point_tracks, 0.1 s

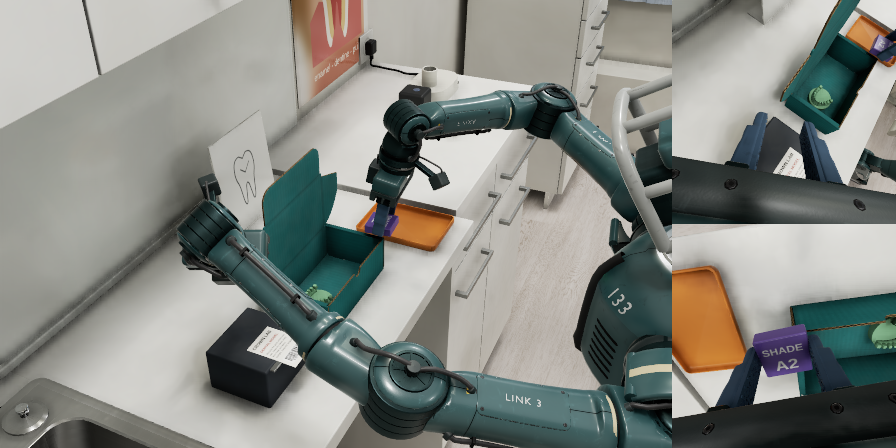R 88 -7 1402, -14 78 61, -37 53 -76, 49. L -143 58 1136, 5 24 97, 100 -1 -5, 36. Base. Camera 867, -4 -83 -55
0: (395.4, 165.2, 1.328)
1: (389.0, 209.4, 1.428)
2: (376.8, 229.6, 1.375)
10: (222.2, 245.7, 1.020)
11: (256.8, 262.2, 1.135)
12: (219.6, 262.6, 1.138)
base: (0.000, 0.000, 0.000)

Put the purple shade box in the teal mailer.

0: (374.1, 173.1, 1.300)
1: (369.1, 218.3, 1.399)
2: (354.8, 237.1, 1.351)
10: (222.0, 245.8, 1.020)
11: (256.7, 262.3, 1.135)
12: (219.5, 262.7, 1.138)
